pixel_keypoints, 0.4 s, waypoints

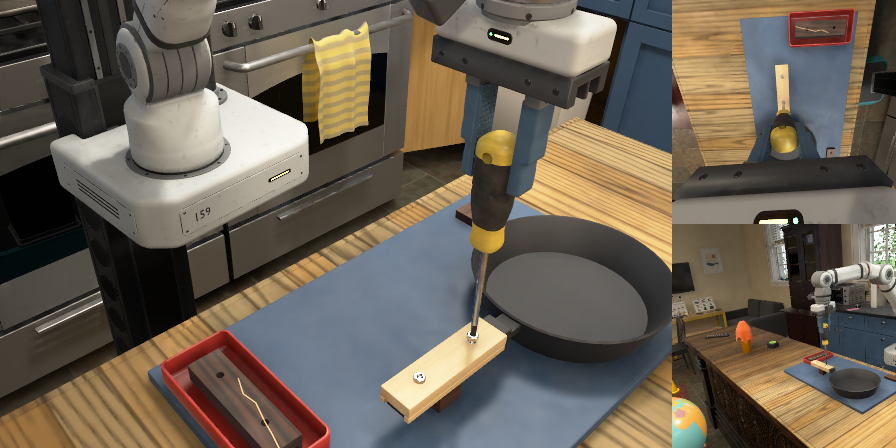R 123 -43 508, -1 82 57, -69 -42 59, 31. Camera 508, 0 -81 -58

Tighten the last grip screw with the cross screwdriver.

R685181505657436503660396508
